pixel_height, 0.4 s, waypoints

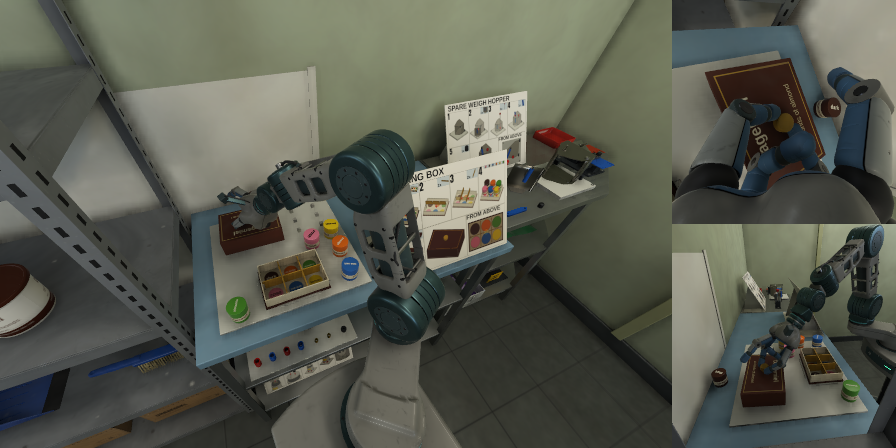R -267 577 594, -52 73 45, 65 0 76, 21, tips 0 -20 159, 83 0 158, 0 20 159, 23 0 98. Base. Camera 672, 0 71 70, 100 0 0

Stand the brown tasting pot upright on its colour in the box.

R248219085500498500485t500506498i500500500m500490495r500500501 B500500500
